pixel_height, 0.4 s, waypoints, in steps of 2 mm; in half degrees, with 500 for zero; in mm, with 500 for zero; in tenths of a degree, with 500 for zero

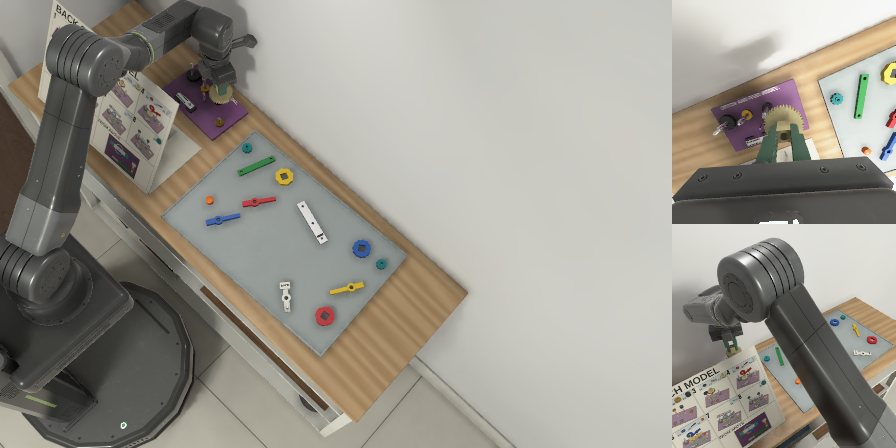R -143 1387 929, 0 100 -1, 51 -1 -86, 17. Base. Camera 2376, 10 92 37, 99 -11 0

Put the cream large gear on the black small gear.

R202065491501475500483 B500500500
